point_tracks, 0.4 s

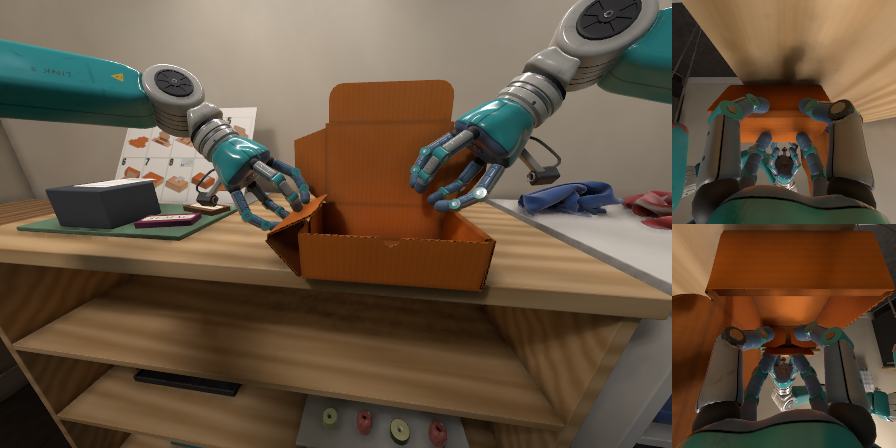R 129 -44 308, -65 69 33, -62 -23 -75, 36, tips 0 -23 123, 25 0 123, 0 26 123, -25 0 123. L -71 -21 344, 71 69 14, -39 22 89, 47, tips 0 30 123, 30 0 123, 0 -30 123, -30 0 123. Base. Camera 162, 0 -94 -33
0: (508.1, 117.5, 0.268)
1: (434.9, 197.2, 0.328)
2: (422.6, 183.4, 0.287)
3: (0.000, -0.023, 0.123)
4: (0.025, 0.000, 0.123)
5: (0.000, 0.026, 0.123)
6: (-0.025, 0.000, 0.123)
10: (228.5, 151.9, 0.327)
11: (284.8, 214.8, 0.374)
12: (294.0, 202.9, 0.315)
13: (0.000, 0.030, 0.123)
14: (0.030, 0.000, 0.123)
15: (0.000, -0.030, 0.123)
16: (-0.030, 0.000, 0.123)
base: (0.000, 0.000, 0.000)

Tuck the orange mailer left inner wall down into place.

0: (435.2, 103.9, 0.266)
1: (417.8, 200.1, 0.324)
2: (395.5, 201.3, 0.291)
4: (0.023, 0.000, 0.123)
5: (0.000, 0.023, 0.122)
6: (-0.022, 0.000, 0.122)
10: (228.2, 152.3, 0.328)
11: (284.6, 215.1, 0.375)
12: (293.6, 203.2, 0.315)
